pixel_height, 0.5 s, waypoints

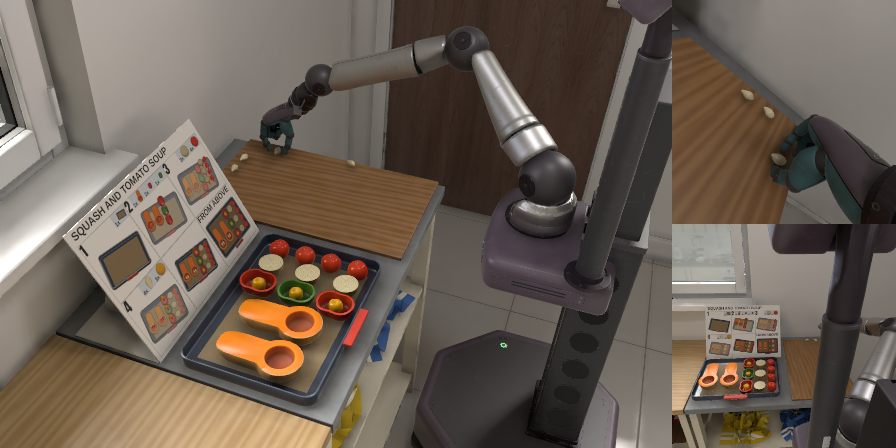R -140 1051 1608, 0 100 0, -95 0 30, 15, tips 15 26 125, 15 68 126, 7 44 74, -10 40 66, -21 39 59. Base. Camera 1080, 1 63 78, 100 -1 0

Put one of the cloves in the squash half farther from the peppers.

R276147029500500500485t500510500i501487500m500500500r500500500l499500499 B500500500
